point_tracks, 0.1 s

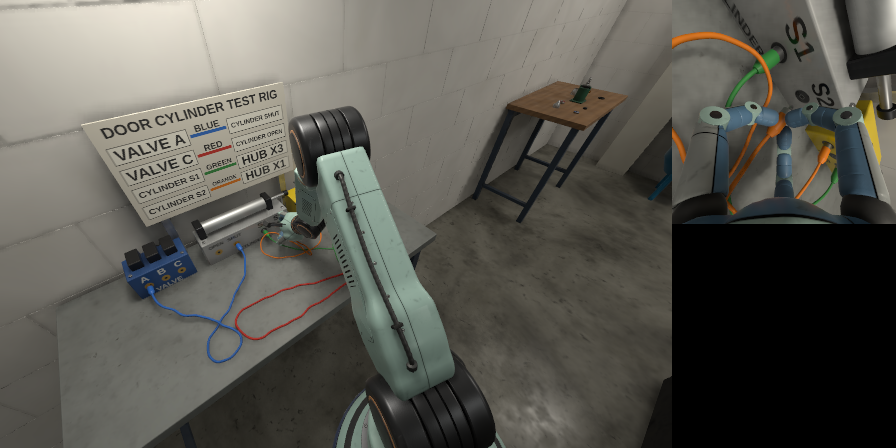R -179 19 953, -47 11 88, 46 -82 34, 11, tips 0 -15 132, 10 5 131, -12 7 133. Base. Camera 704, 0 -73 -68
0: (295.4, 225.0, 0.848)
1: (281.3, 232.2, 0.948)
2: (286.1, 224.7, 0.959)
3: (0.000, -0.015, 0.132)
4: (0.010, 0.005, 0.131)
5: (-0.012, 0.007, 0.133)
base: (0.000, 0.000, 0.000)

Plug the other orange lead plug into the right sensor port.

0: (294.9, 224.6, 0.849)
1: (282.0, 230.4, 0.951)
2: (285.0, 225.7, 0.958)
3: (0.000, -0.011, 0.129)
4: (0.010, 0.004, 0.131)
5: (-0.008, 0.001, 0.128)
